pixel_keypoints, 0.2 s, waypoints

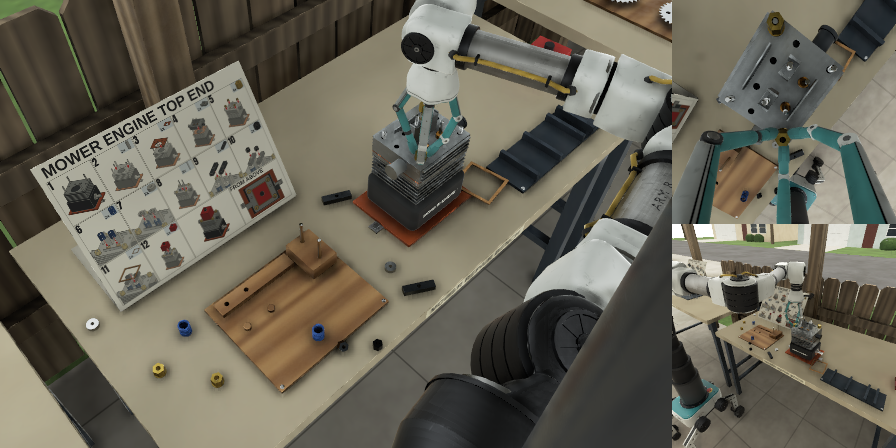R 153 -125 1134, 0 62 79, 75 52 -41, 13, tips 0 -15 198, 11 6 198, -11 6 198. Base. Camera 1024, 0 -62 -79

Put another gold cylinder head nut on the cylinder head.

R591323506580395504588403508t500508498i487493495m513493495 B500500500
